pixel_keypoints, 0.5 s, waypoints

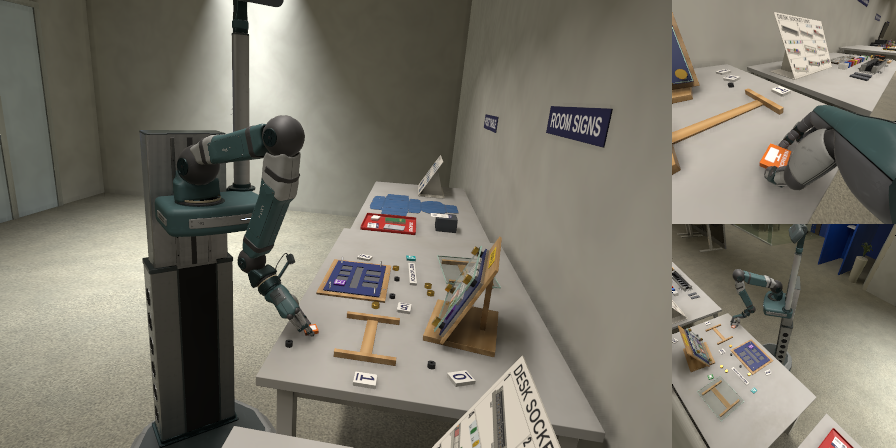R -72 274 1165, 56 74 37, 25 28 -93, 19, tips 15 23 124, 15 69 126, 6 44 65. Base. Camera 606, 5 -96 -28

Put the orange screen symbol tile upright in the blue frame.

R438614508470650495472657507t501510498i501490498m500501498 B500500500
